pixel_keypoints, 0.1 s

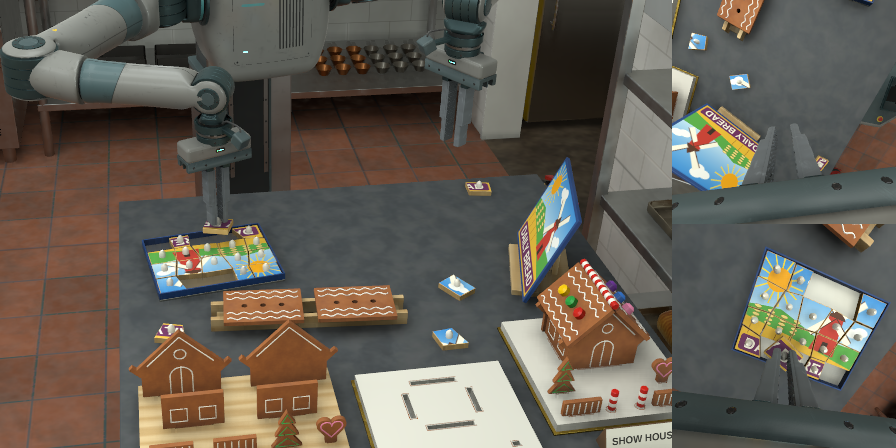R -226 -15 1889, -2 85 52, -84 26 -47, 11. L 217 -163 1834, -3 85 52, -68 -40 62, 22. Base. Camera 1048, 3 -85 -52

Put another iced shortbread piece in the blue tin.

R364406505372486506362493504 L622278500
